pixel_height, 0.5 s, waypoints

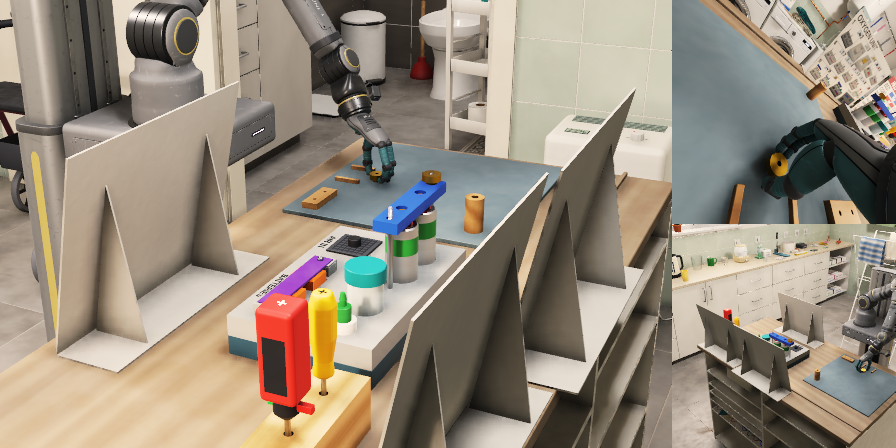R 69 666 1812, 0 100 1, 54 0 -84, 35, tips 13 15 104, 20 63 105, 5 63 105. Base. Camera 689, -1 39 92, 100 1 0

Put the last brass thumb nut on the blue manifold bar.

R376172023499499501483t500508500i500490500m500491500 B500500500
